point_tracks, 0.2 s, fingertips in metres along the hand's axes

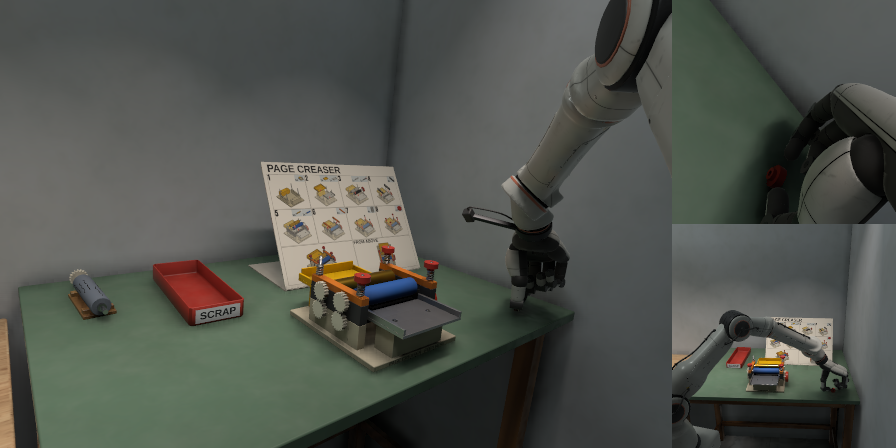R 401 178 908, -2 99 15, 55 -12 82, 21, tips 24 37 155, 24 96 157, 9 62 105, -14 57 94, -30 55 84. Base. Camera 335, 8 -98 -20
0: (524.7, 250.9, 0.890)
1: (518.0, 307.7, 0.891)
2: (521.6, 302.4, 0.925)
3 thumb: (0.024, 0.037, 0.155)
4 index: (0.024, 0.096, 0.157)
5 middle: (0.009, 0.062, 0.105)
6 ring: (-0.014, 0.057, 0.094)
7 little: (-0.030, 0.055, 0.084)
base: (0.000, 0.000, 0.000)

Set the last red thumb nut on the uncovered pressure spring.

0: (533.2, 252.6, 0.882)
1: (517.0, 307.5, 0.893)
2: (520.6, 302.3, 0.927)
3 thumb: (0.024, 0.036, 0.155)
